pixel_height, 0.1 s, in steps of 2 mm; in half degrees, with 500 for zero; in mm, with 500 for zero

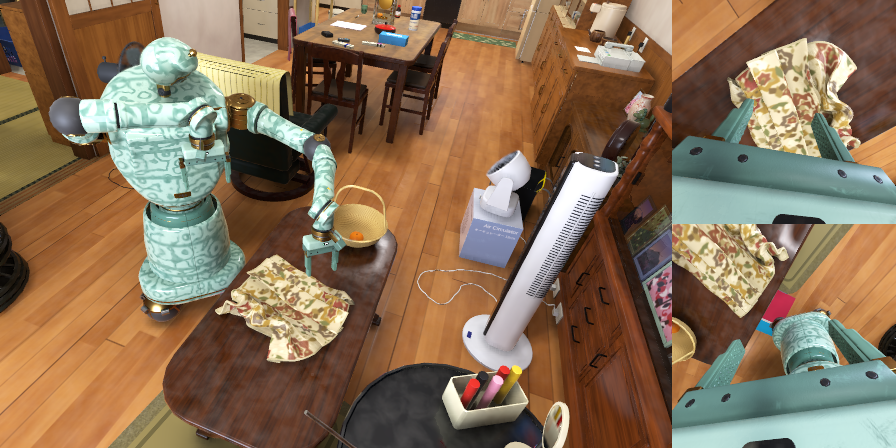R -326 680 1025, 0 100 0, -90 0 -43, 110. L 32 898 905, 4 99 -16, -91 -3 -41, 76. Camera 1598, 5 62 78, 100 -9 0

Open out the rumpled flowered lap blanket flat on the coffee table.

R207180459 L317273353496500499500
